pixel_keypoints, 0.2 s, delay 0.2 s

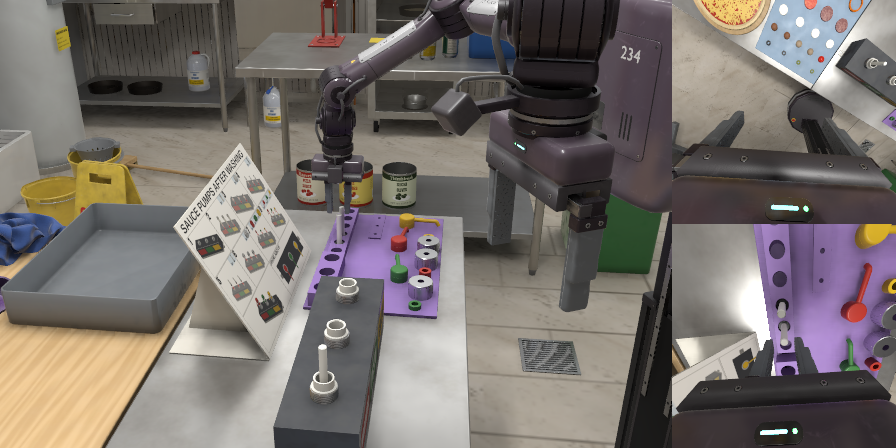R 6 -38 1649, 2 90 44, 99 6 -15, 28. L 170 31 624, 2 90 44, -29 -41 86, 110. Base. Camera 1601, -2 -90 -44

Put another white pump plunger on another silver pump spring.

R501417507491489507512491507 L710354500659505500739610500 B500500500
